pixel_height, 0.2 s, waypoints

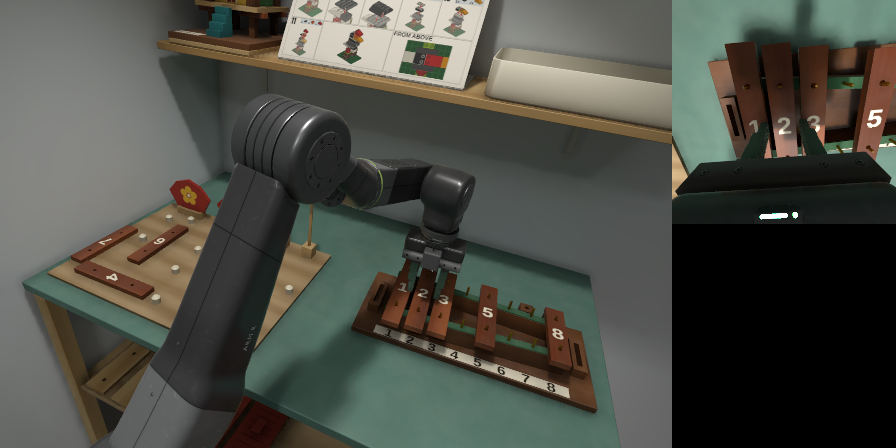R 228 523 645, 0 100 0, 93 0 -36, 42. Base. Camera 606, 5 51 86, 100 -9 0

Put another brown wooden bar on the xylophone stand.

R423281098500500500504 B500500500
